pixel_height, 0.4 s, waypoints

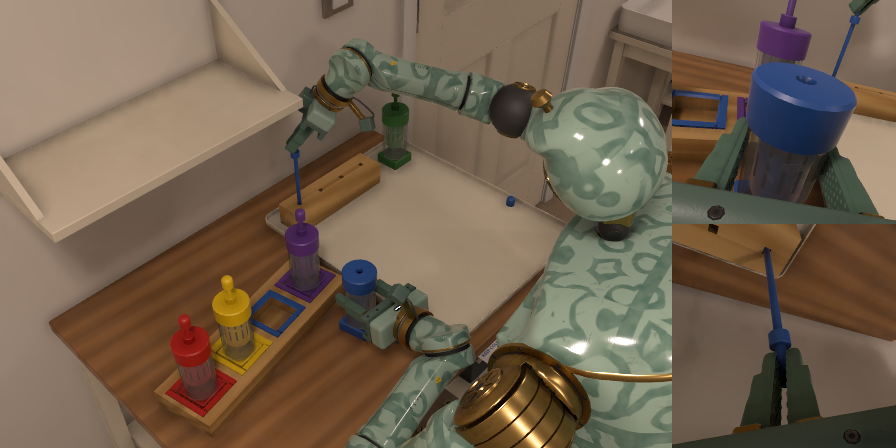R -111 814 1168, -58 81 5, -9 0 -100, 7. L 0 933 891, -66 14 74, 74 -1 67, 54. Base. Camera 1017, -2 66 75, 100 4 0

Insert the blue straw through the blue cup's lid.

R328145270500472500493 L355290084500500500490
